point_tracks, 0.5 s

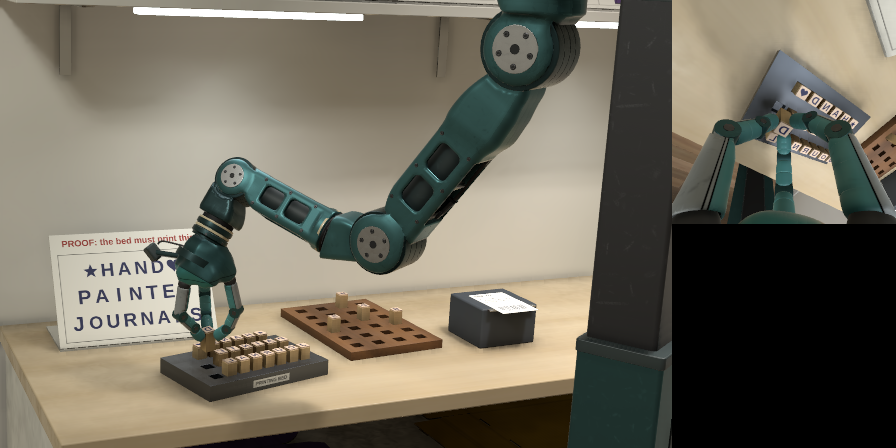R -202 166 1770, -1 92 40, 75 -25 61, 17, tips 0 -16 152, 14 8 152, -15 9 152. Base. Camera 649, 5 -97 -22
0: (204.5, 259.3, 1.722)
1: (197.4, 331.7, 1.758)
2: (216.7, 324.4, 1.781)
3: (0.000, -0.016, 0.152)
4: (0.014, 0.008, 0.152)
5: (-0.015, 0.009, 0.152)
base: (0.000, 0.000, 0.000)

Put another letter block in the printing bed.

0: (203.6, 273.8, 1.727)
1: (201.2, 344.0, 1.768)
2: (212.9, 339.4, 1.782)
3: (0.000, -0.011, 0.149)
4: (0.008, 0.004, 0.149)
5: (-0.008, 0.004, 0.149)
